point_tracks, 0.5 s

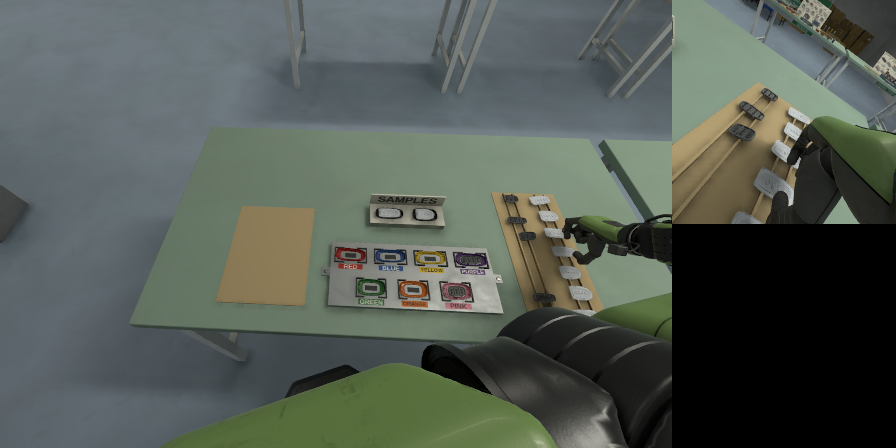R 582 59 728, -4 58 82, 3 -82 58, 22, tips 17 21 106, 17 73 108, 7 43 74, -10 40 66. Base. Camera 675, 0 -54 -84
0: (606.7, 218.2, 0.630)
1: (572.1, 253.9, 0.716)
2: (564.9, 239.5, 0.740)
3: (0.017, 0.021, 0.106)
4: (0.017, 0.073, 0.108)
5: (0.007, 0.043, 0.074)
6: (-0.010, 0.040, 0.066)
base: (0.000, 0.000, 0.000)

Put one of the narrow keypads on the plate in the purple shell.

0: (602.9, 221.0, 0.639)
1: (569.1, 255.8, 0.726)
2: (562.0, 241.5, 0.750)
4: (0.016, 0.073, 0.108)
